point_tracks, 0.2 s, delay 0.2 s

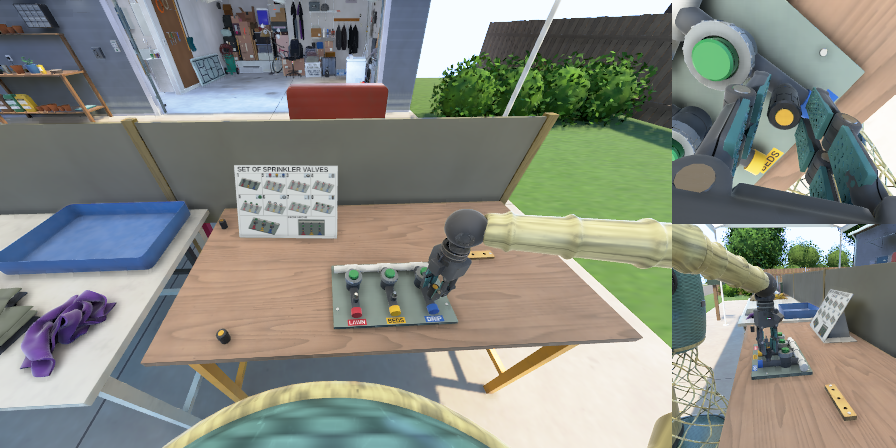R 290 183 655, -1 75 66, 39 61 -69, 35. Base. Head 0 41. Camera 664, 0 -76 -65
0: (448.1, 259.0, 0.576)
1: (427.8, 278.3, 0.674)
2: (440.9, 293.3, 0.636)
base: (0.000, 0.000, 0.000)
head: (-0.007, 0.713)

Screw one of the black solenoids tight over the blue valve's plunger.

0: (447.8, 258.9, 0.577)
1: (424.3, 283.0, 0.662)
2: (444.2, 288.2, 0.649)
